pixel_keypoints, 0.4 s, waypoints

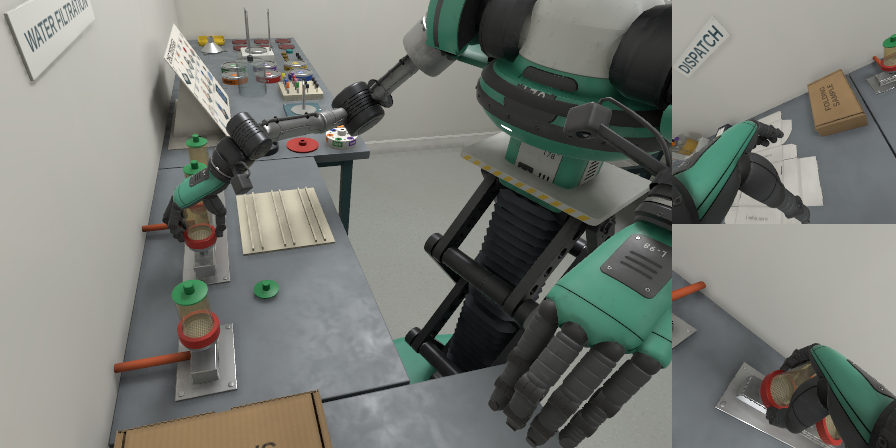R -259 16 795, -8 75 66, -98 8 -21, 52, tips 16 14 125, 21 81 125, 4 81 125, -12 75 121, -27 77 109. L 180 120 348, -4 80 59, 82 -31 48, 96, tips 15 12 123, 21 -106 124, 4 -106 125, -13 -107 122, -28 -104 102. Camera 585, 3 -80 -60

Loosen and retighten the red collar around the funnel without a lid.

R357433502379505507350517493t502530493i499482497m501488498r500500500l500500500 L774551500
